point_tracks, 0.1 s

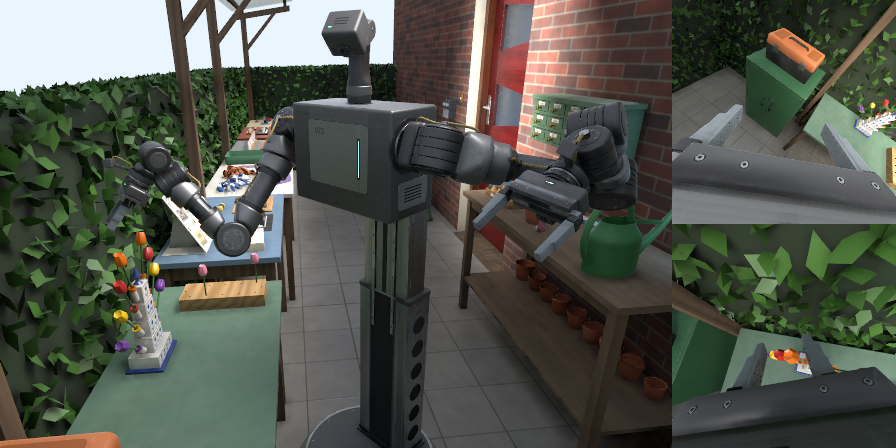R -597 -5 1168, -55 84 0, -47 -30 83, 50. L 279 19 706, -73 66 -18, -52 -38 76, 110. Base. Camera 890, -2 -94 -35
0: (135.5, 183.5, 1.168)
1: (111.3, 225.1, 1.139)
2: (110.2, 217.3, 1.197)
10: (556.4, 187.1, 0.727)
11: (477.2, 219.8, 0.756)
12: (544.1, 252.6, 0.657)
base: (0.000, 0.000, 0.000)

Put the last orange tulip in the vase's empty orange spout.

0: (135.4, 183.4, 1.170)
1: (111.2, 225.1, 1.140)
2: (110.1, 217.2, 1.198)
10: (555.4, 186.3, 0.729)
11: (476.4, 219.0, 0.757)
12: (543.1, 251.5, 0.658)
